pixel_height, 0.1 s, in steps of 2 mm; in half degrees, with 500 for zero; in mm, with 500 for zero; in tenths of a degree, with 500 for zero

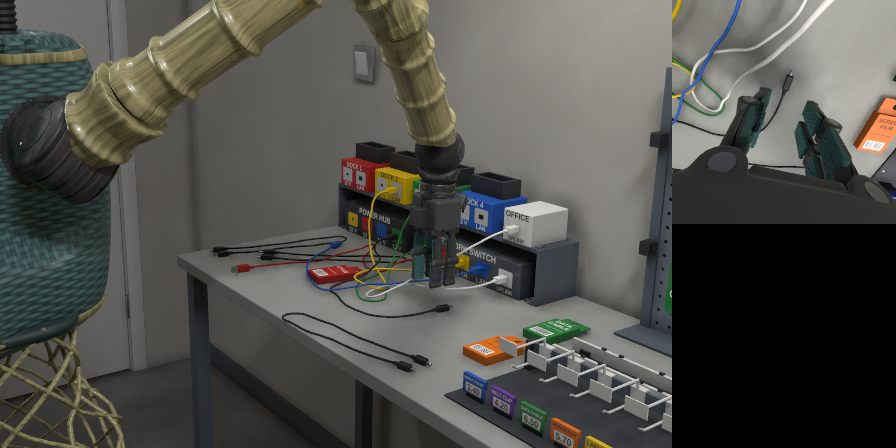R 182 531 1548, -2 100 -1, 49 0 -87, 44. Base. Camera 1413, 0 27 96, 100 0 0

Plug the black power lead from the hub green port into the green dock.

R436271441501500499500 B500500500
